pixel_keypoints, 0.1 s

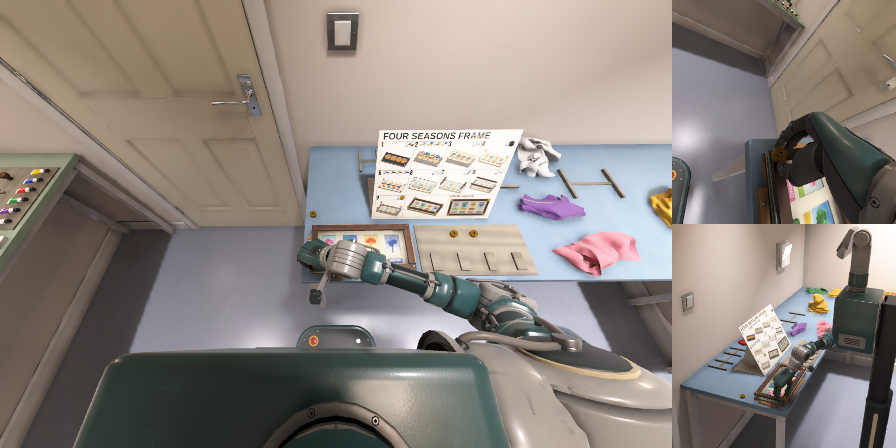R -69 129 682, 0 46 89, -84 -49 25, 15, tips 7 33 123, 23 66 125, 6 61 125, -10 42 57, -22 42 52. Base. Head 0 62. Camera 1495, 0 -47 -88

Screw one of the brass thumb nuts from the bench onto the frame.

R470543496476568497473559497t508507499i500499500m500498499r500499502l501499502 B500500500
